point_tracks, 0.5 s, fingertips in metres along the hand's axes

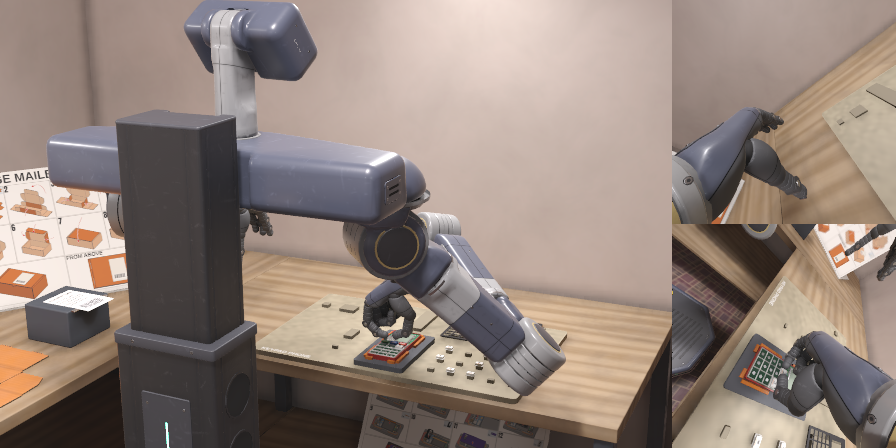R 102 211 1865, 17 94 30, -85 -2 53, 2, tips 18 34 106, 19 58 108, 7 44 70, -10 41 63, -21 39 56. L -166 41 2036, 13 86 49, -43 49 -76, 96, tips 15 12 123, 21 -106 124, 4 -106 125, -13 -107 122, -28 -104 102. Base. Camera 760, -2 -96 -28
0: (380.7, 278.0, 1.829)
1: (396.0, 339.2, 1.859)
2: (385.5, 338.3, 1.870)
3 thumb: (0.018, 0.034, 0.106)
4 index: (0.019, 0.058, 0.108)
5 middle: (0.007, 0.044, 0.070)
6 ring: (-0.010, 0.041, 0.063)
7 little: (-0.021, 0.039, 0.056)
10: (241.4, 190.9, 1.978)
11: (237.3, 258.9, 1.992)
12: (265.8, 229.4, 2.080)
13 thumb: (0.015, 0.012, 0.123)
14 index: (0.021, -0.106, 0.124)
15 middle: (0.004, -0.106, 0.125)
16 ring: (-0.013, -0.107, 0.122)
17 little: (-0.028, -0.104, 0.102)
base: (0.000, 0.000, 0.000)

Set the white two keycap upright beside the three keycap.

0: (380.7, 283.0, 1.830)
1: (395.8, 343.8, 1.862)
2: (386.1, 343.0, 1.872)
3 thumb: (0.018, 0.037, 0.105)
4 index: (0.019, 0.055, 0.107)
5 middle: (0.006, 0.044, 0.070)
10: (241.3, 190.9, 1.978)
11: (237.2, 258.9, 1.992)
12: (265.8, 229.4, 2.080)
